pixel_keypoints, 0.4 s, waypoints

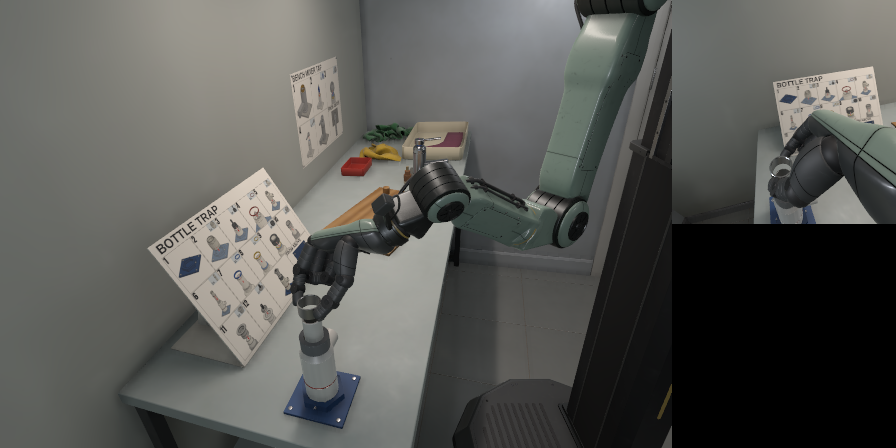R -41 124 641, -41 91 -4, -69 -28 67, 19, tips 21 29 148, 20 81 150, 8 54 76, -13 52 67. Base. Camera 617, -10 -88 -47

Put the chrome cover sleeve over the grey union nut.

R505513502480621511469610496t501508499i500493499m500500500r500500500
